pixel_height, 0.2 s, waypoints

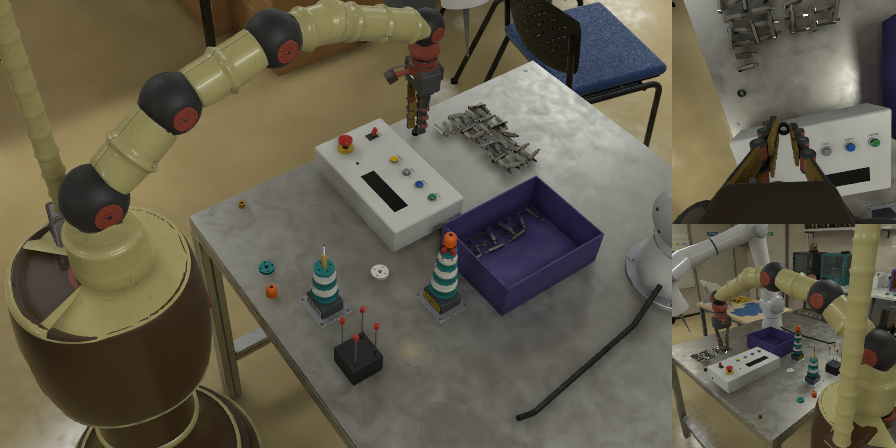R 191 1358 1542, 1 100 0, 39 0 -92, 17. Base. Camera 1498, 0 74 67, 100 1 0

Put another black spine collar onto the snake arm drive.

R412119179499500501495 B500500500
